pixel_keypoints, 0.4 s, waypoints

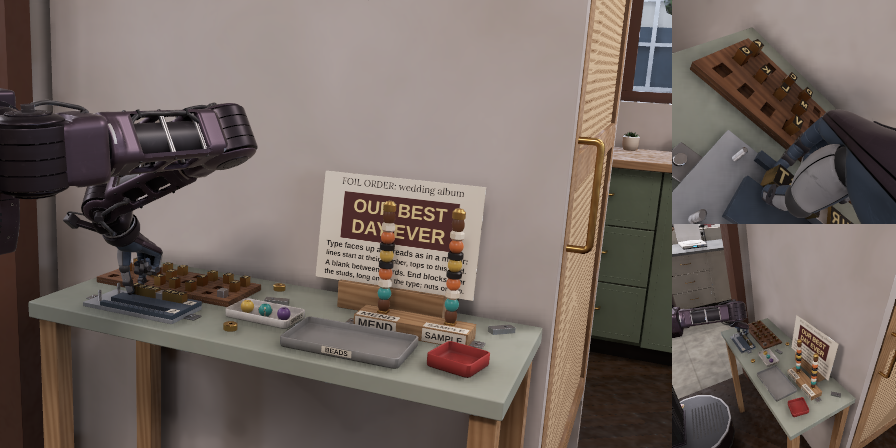R -367 114 1431, -5 98 21, 42 -17 89, 6, tips 13 25 105, 13 52 106, 6 37 56, -9 35 50, -18 34 45. Base. Camera 462, 5 -98 -21

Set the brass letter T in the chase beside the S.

R300497500295596498306589502t500495500i500504500m500500499r500500499l500500499 B500500500
